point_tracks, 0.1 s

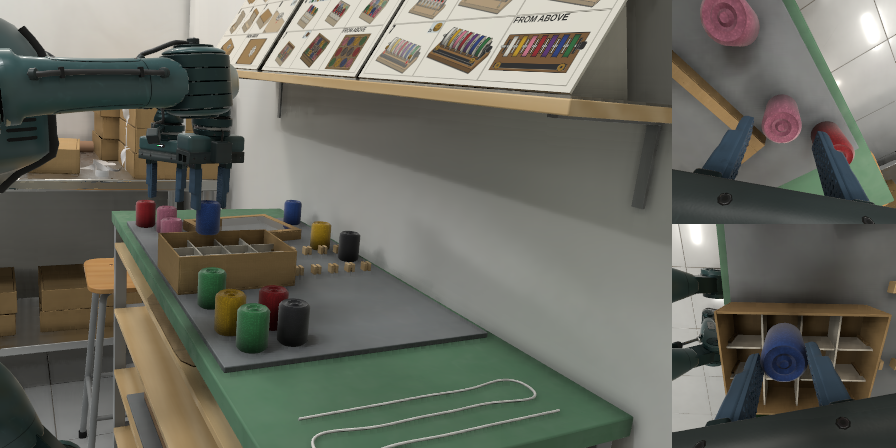R -229 -40 1132, -9 97 23, 75 -8 66, 41. L -369 -65 1364, -9 97 22, -95 -15 29, 57. Base. Camera 369, 9 -97 -22
0: (210.8, 134.1, 1.105)
1: (192.5, 201.9, 1.112)
2: (222.4, 199.8, 1.153)
10: (166.6, 137.6, 1.338)
11: (149.4, 190.6, 1.375)
12: (180.4, 195.6, 1.353)
base: (0.000, 0.000, 0.000)

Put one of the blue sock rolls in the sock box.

0: (208.3, 143.5, 1.110)
1: (192.5, 210.8, 1.120)
2: (217.6, 208.8, 1.154)
10: (167.9, 141.4, 1.342)
11: (150.6, 194.1, 1.379)
12: (181.6, 199.2, 1.357)
